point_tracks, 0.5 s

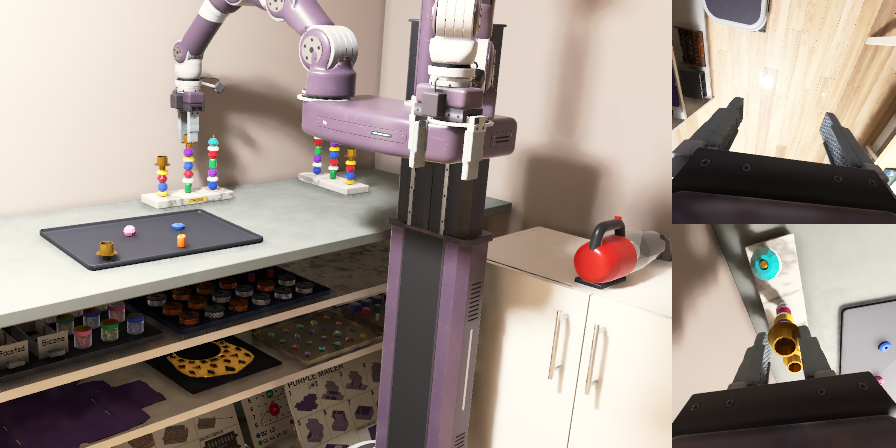R -399 -236 2123, -5 96 26, 63 23 -74, 37. L 166 -91 1220, -5 96 26, 69 23 -69, 94. Base. Camera 534, 5 -96 -26
0: (187.3, 90.9, 2.091)
1: (182.4, 134.1, 2.144)
2: (192.7, 137.2, 2.102)
10: (449.0, 86.6, 1.188)
11: (471.5, 171.2, 1.180)
12: (414.1, 158.2, 1.259)
base: (0.000, 0.000, 0.000)

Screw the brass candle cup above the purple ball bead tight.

0: (187.6, 90.7, 2.091)
1: (178.1, 134.6, 2.129)
2: (197.4, 136.3, 2.116)
10: (449.0, 86.7, 1.188)
11: (471.6, 171.2, 1.180)
12: (414.2, 158.3, 1.259)
